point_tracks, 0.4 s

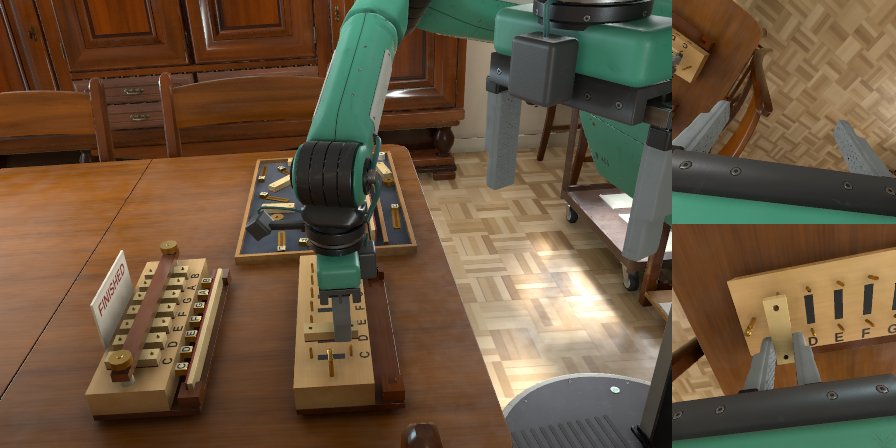R 8 128 755, 6 87 48, -3 -48 88, 19. L 154 -16 404, 6 87 48, 48 40 -78, 110. Base. Camera 576, -6 -88 -48
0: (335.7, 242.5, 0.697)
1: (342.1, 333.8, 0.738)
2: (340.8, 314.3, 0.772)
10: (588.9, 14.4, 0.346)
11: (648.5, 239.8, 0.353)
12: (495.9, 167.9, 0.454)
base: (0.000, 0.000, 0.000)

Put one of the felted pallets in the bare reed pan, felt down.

0: (335.8, 245.5, 0.699)
1: (341.9, 331.7, 0.747)
2: (341.2, 321.5, 0.765)
